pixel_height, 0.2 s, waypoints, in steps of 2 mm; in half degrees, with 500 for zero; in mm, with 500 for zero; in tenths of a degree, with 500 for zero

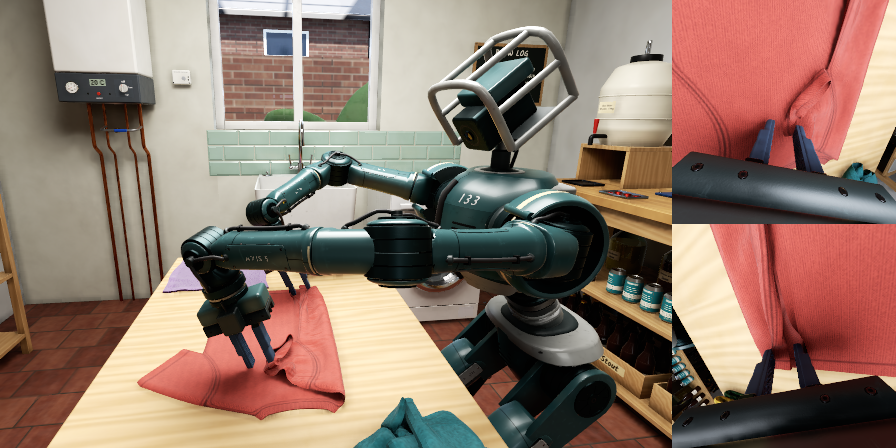R -86 402 912, 39 92 7, -91 39 -14, 27. L -128 397 604, 34 94 5, 94 -34 -3, 27. Base. Camera 1230, 0 26 97, 100 -1 0

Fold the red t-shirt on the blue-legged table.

R292286413498500513504 L248357416498500510504 B500500500
